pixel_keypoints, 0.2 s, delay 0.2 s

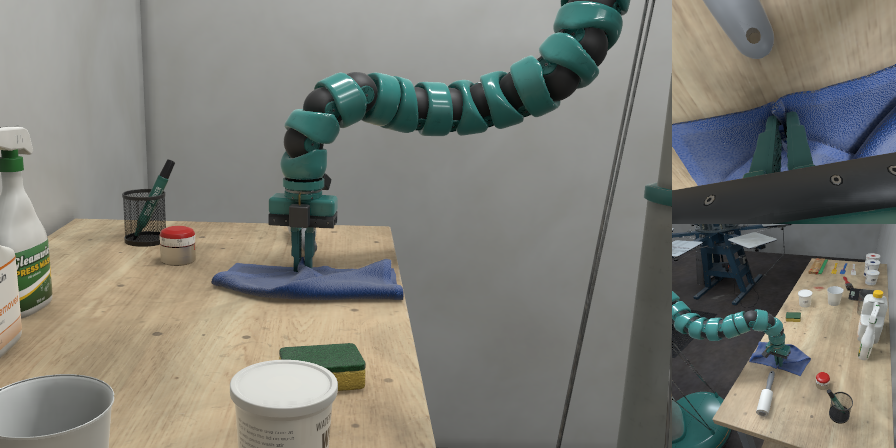R -57 71 1263, -2 97 24, 99 5 -13, 8. Camera 395, 2 -97 -24

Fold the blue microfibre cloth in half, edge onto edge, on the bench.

R467459501444558503487562498
